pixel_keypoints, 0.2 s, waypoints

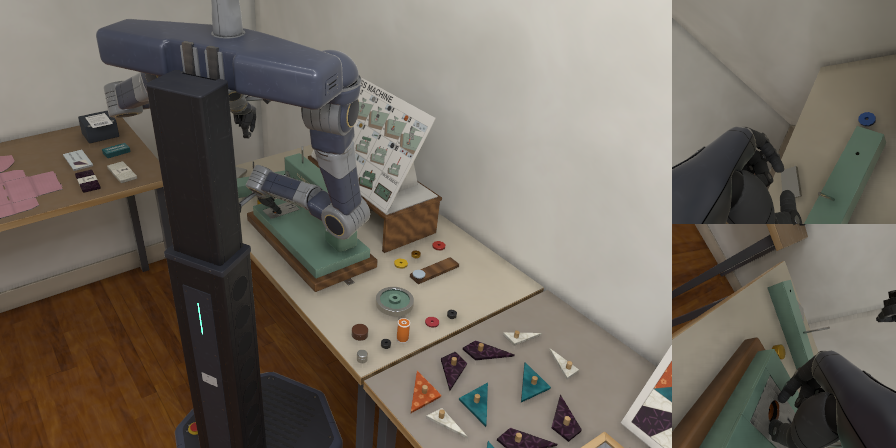R -189 -49 1910, 41 56 72, -53 -50 68, 11, tips 12 28 125, 15 63 125, 6 44 74, -10 40 66, -21 39 59. L -279 -288 2016, -1 83 56, -13 55 -82, 12, tips 17 -28 106, 18 -66 108, 6 -44 74, -10 -40 66, -22 -39 59. Base. Camera 1879, 1 -83 -56

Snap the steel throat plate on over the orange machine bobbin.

R419445504442484501436475505t504496499i500506500m500500500r500500500l501500500 L411314501412369503415364499t500500500i500500500m500500500r500500500l500500500 B500500500
